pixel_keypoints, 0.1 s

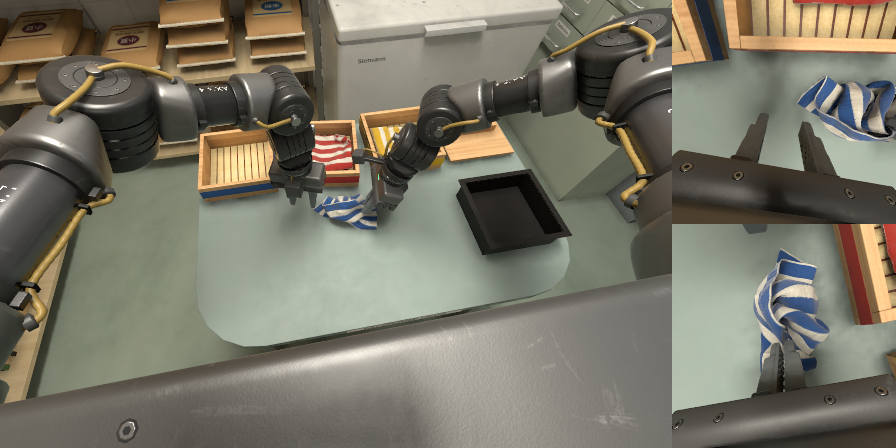R 75 -40 755, -37 51 77, -2 -84 55, 4. L -78 -56 737, 2 49 87, 98 14 -10, 38. Camera 682, 0 -49 -87

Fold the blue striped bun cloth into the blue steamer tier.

R554427500530478503529470498 L464415518480464518459462513
